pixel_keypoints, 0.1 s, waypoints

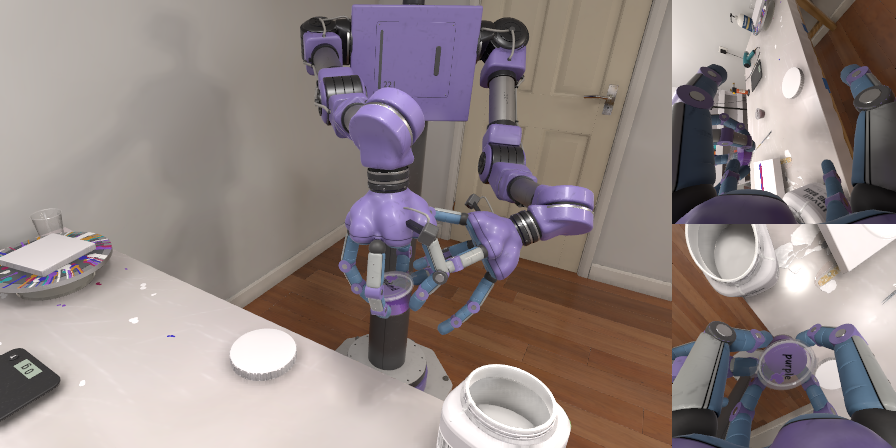R 89 117 709, 7 94 33, -91 -8 41, 50, tips 0 -36 175, 35 1 175, -1 34 175, -33 1 174. L 156 88 824, -89 41 19, 18 -5 98, 195, tips 0 110 179, 110 0 179, 10 -115 177, -110 0 179. Camera 637, 1 -90 -43

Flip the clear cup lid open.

R545506494566615500533608491t500514494i474500486m502475487r521500490 L640538498580565500578597501m501496498
